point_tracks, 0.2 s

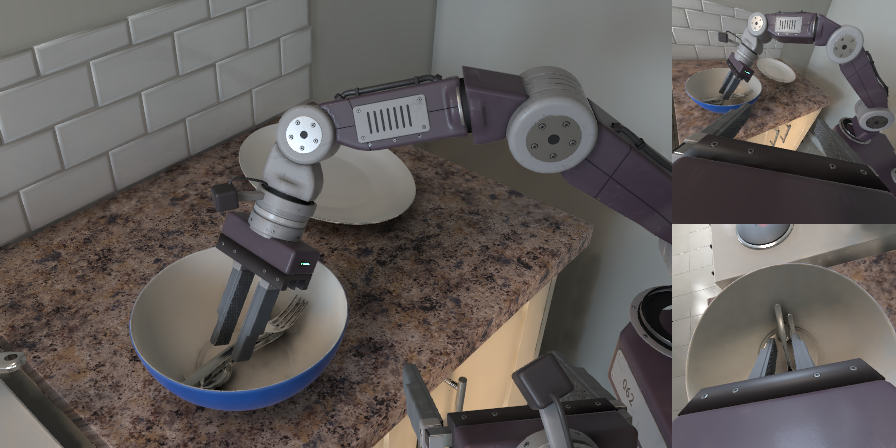R -121 139 859, -36 91 20, -73 -41 55, 26. L 122 124 596, -9 -22 97, 99 -8 8, 110. Camera 679, 0 -81 -59
0: (266.3, 248.8, 0.835)
1: (244.6, 351.2, 0.846)
2: (219.0, 331.7, 0.872)
10: (538.3, 452.3, 0.480)
11: (562.4, 368.3, 0.601)
12: (406.3, 383.0, 0.591)

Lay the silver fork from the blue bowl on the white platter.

0: (265.3, 250.7, 0.835)
1: (236.3, 347.4, 0.854)
2: (225.3, 338.9, 0.865)
10: (538.9, 452.2, 0.480)
11: (562.8, 368.3, 0.601)
12: (406.7, 382.9, 0.591)
